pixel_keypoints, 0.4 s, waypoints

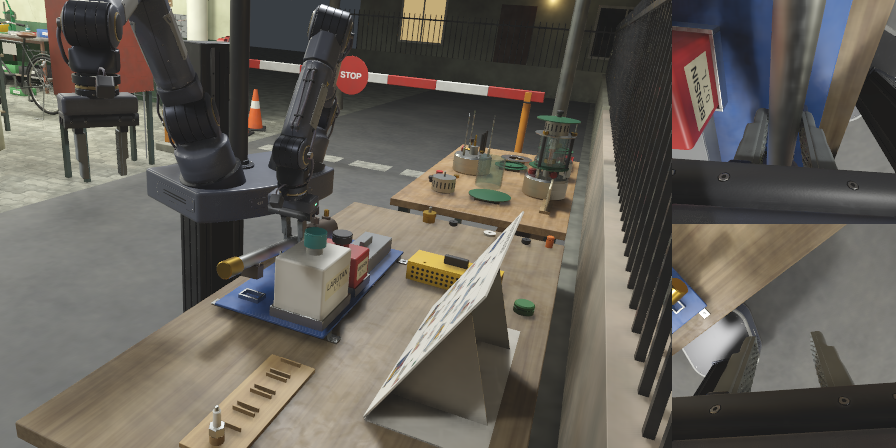R -382 -90 902, -7 94 35, -82 14 -56, 48. L -99 38 1314, -1 88 48, -91 -21 37, 28. Base. Camera 592, 7 -94 -35

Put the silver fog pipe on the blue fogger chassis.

R263306500 L456461502451525502465531504 B500500500
